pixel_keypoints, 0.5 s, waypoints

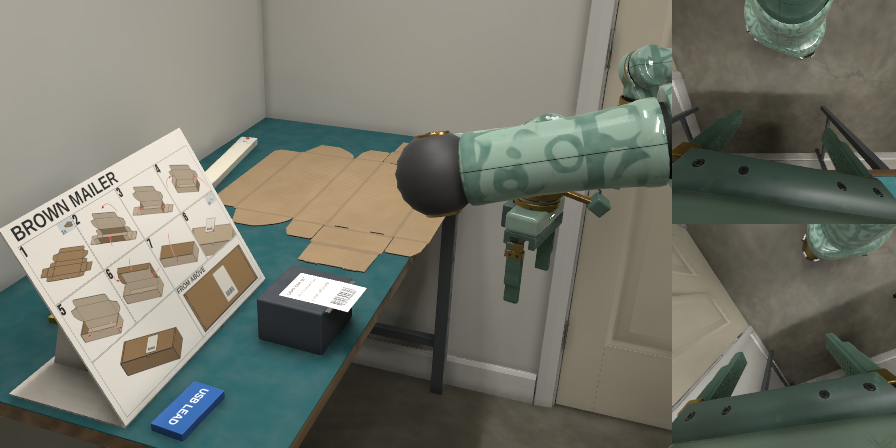R 570 -101 1536, -2 90 44, -57 35 -74, 110. L 286 79 1163, 0 90 43, -57 35 -75, 110. Base. Camera 688, 1 -90 -43

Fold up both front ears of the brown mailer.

R797336500 L697468501671605501705554501 B552470522
